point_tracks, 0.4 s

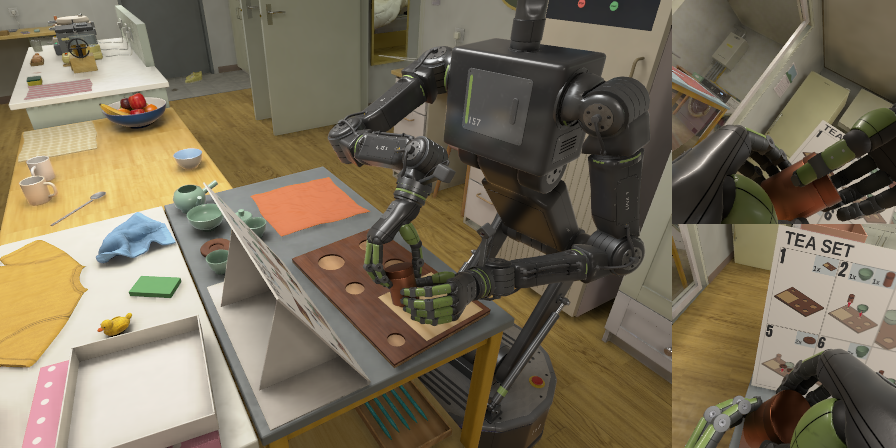R 118 95 825, 25 96 15, -94 28 -20, 43, tips 15 16 124, 21 74 125, 4 75 125, -13 69 121, -28 70 109. L 130 122 832, -100 5 5, 4 -17 98, 45, tips 15 -15 124, 22 -75 125, 5 -75 125, -12 -70 121, -28 -71 109. Base. Camera 1444, -3 -85 -52
0: (384.3, 212.0, 0.807)
1: (415.3, 270.0, 0.831)
2: (383.8, 280.4, 0.819)
3: (0.015, 0.016, 0.124)
4: (0.021, 0.074, 0.125)
5: (0.004, 0.075, 0.125)
6: (-0.013, 0.069, 0.121)
7: (-0.028, 0.070, 0.109)
10: (471.8, 286.3, 0.826)
11: (403.9, 283.9, 0.864)
12: (407.8, 295.0, 0.800)
13: (0.015, -0.015, 0.124)
14: (0.022, -0.075, 0.125)
15: (0.005, -0.075, 0.125)
16: (-0.012, -0.070, 0.121)
17: (-0.028, -0.071, 0.109)
base: (0.000, 0.000, 0.000)

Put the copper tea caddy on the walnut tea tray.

0: (384.0, 212.1, 0.807)
1: (411.5, 271.2, 0.830)
2: (387.3, 279.2, 0.820)
3: (0.015, 0.029, 0.122)
4: (0.020, 0.069, 0.124)
5: (0.004, 0.069, 0.123)
6: (-0.013, 0.069, 0.122)
7: (-0.027, 0.070, 0.109)
10: (472.8, 286.3, 0.826)
11: (404.7, 283.7, 0.866)
12: (408.9, 295.4, 0.799)
13: (0.016, -0.013, 0.124)
14: (0.021, -0.077, 0.125)
15: (0.005, -0.077, 0.125)
16: (-0.012, -0.072, 0.121)
17: (-0.028, -0.074, 0.109)
